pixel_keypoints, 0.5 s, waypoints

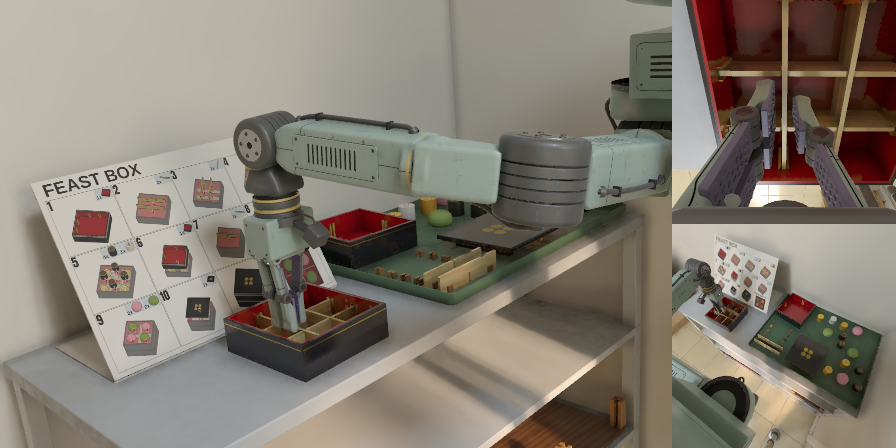R -63 125 1041, 10 95 28, 70 -27 67, 14. Base. Camera 458, -10 -96 -28

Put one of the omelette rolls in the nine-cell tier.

R465439551458567539490547558 B500500500
